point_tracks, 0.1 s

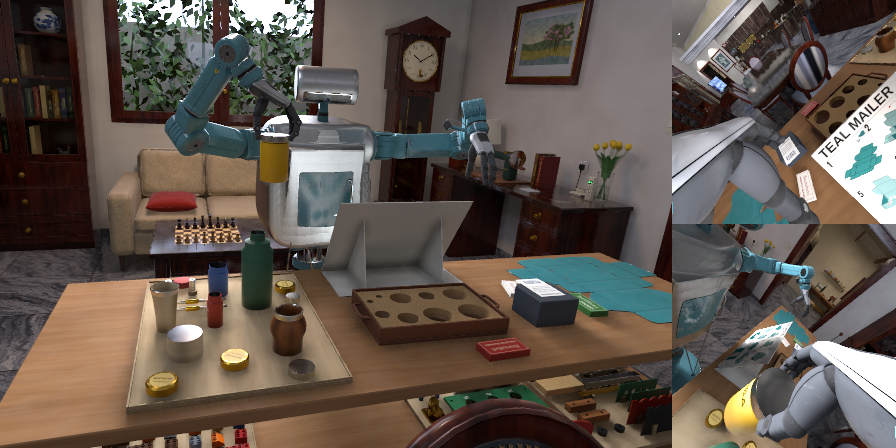R -156 -227 1201, -5 96 29, 97 -2 24, 66, tips 15 6 124, 24 87 125, 6 87 125. L 434 -142 1443, -6 96 28, -24 -28 93, 96, tips 15 12 123, 23 -106 124, 6 -106 125. Base. Camera 1391, 6 -96 -28
0: (274.7, 84.9, 1.167)
1: (256.7, 133.4, 1.191)
2: (290.7, 134.4, 1.211)
3: (0.015, 0.006, 0.124)
4: (0.024, 0.087, 0.125)
5: (0.006, 0.087, 0.125)
10: (482.3, 136.9, 1.410)
11: (467.3, 173.0, 1.497)
12: (486.8, 180.3, 1.389)
13: (0.015, 0.012, 0.123)
14: (0.023, -0.106, 0.124)
15: (0.006, -0.106, 0.125)
base: (0.000, 0.000, 0.000)

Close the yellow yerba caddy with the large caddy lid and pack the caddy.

0: (274.6, 84.6, 1.167)
1: (259.7, 133.2, 1.193)
2: (287.8, 134.0, 1.210)
3: (0.018, 0.049, 0.115)
4: (0.022, 0.066, 0.123)
5: (0.006, 0.066, 0.121)
10: (482.2, 136.7, 1.410)
11: (467.2, 172.8, 1.498)
12: (486.7, 180.0, 1.390)
base: (-0.001, -0.004, 0.028)
